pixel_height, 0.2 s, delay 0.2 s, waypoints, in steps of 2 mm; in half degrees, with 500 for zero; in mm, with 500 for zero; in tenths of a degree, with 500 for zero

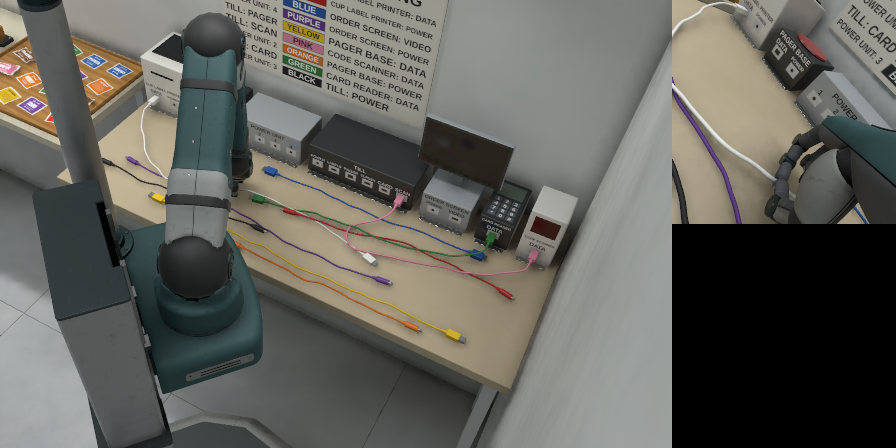R -161 1177 1165, -4 100 0, 9 0 100, 0, tips 18 37 106, 21 50 107, 7 44 64. Base. Camera 2039, 5 74 67, 100 -6 0

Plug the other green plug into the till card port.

R235159448500500500500t500508496i499492495m500501499 B500500500
